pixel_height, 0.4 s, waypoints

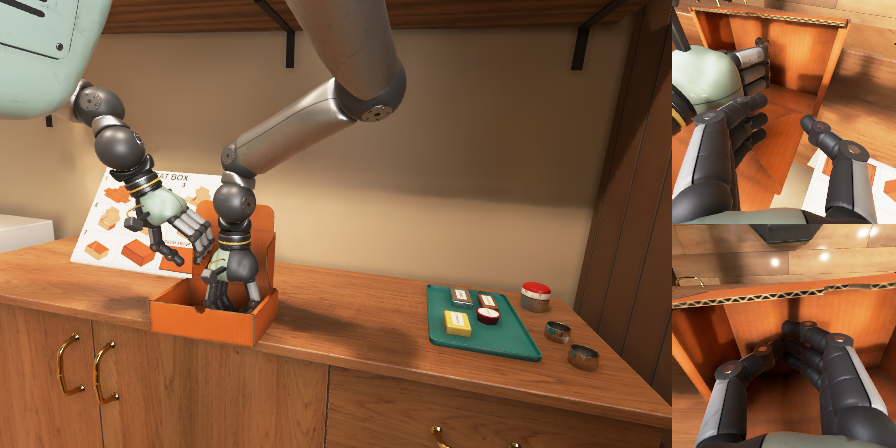R -184 336 639, -1 100 1, -98 -1 18, 0, tips 0 -8 142, 23 7 144, 0 7 144, -23 7 144. L -287 224 678, 41 89 20, -91 38 18, 38, tips 0 29 145, 23 -27 146, 0 -27 146, -23 -28 146. Base. Camera 354, 1 21 98, 100 -6 0

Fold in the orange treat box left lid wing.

R235322007500500499529t500481504i500517503m500516503r500516503 L185255129499500500516t500509500i500491500m500490500r500492500 B500500500
